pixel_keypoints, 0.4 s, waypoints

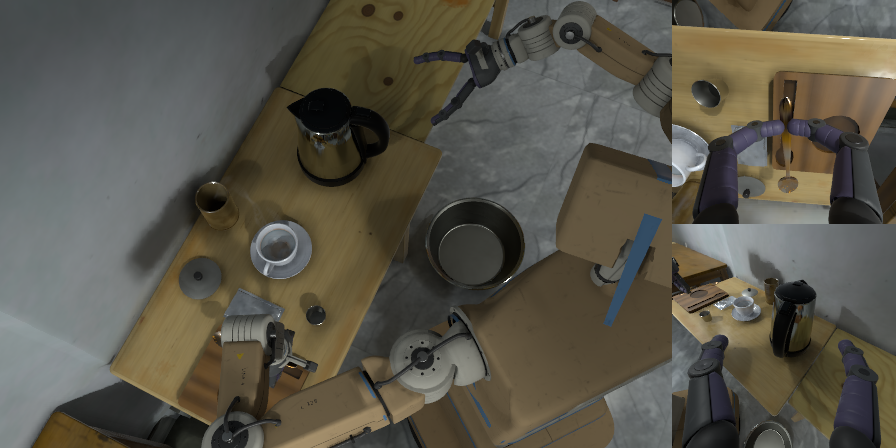R 191 -279 1435, -86 34 39, -19 -91 37, 126, tips 0 -74 146, 0 74 147. L -108 280 1435, 6 32 95, -35 90 -28, 2, tips 0 11 130, 0 -7 130. Base. Camera 1513, -7 -37 -93

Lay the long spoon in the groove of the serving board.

R645260500t500500500i500500500 L446694526448712525451701524t500498499i500503499 B500500500
